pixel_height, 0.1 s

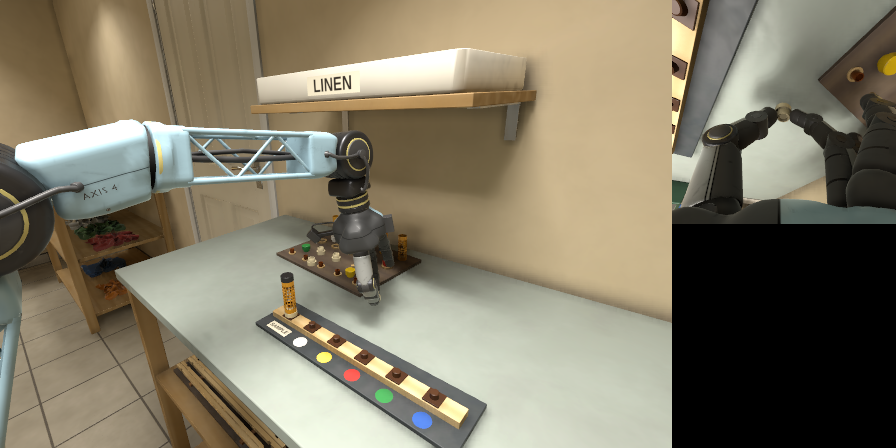R 58 360 613, 19 98 2, 17 -5 98, 15, tips 0 -21 176, 30 105 171, 0 18 178, -30 105 171. Camera 416, -2 33 94, 100 5 0

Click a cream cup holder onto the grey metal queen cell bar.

R356295064499515501485t500504499i500500500m500494499r500500500
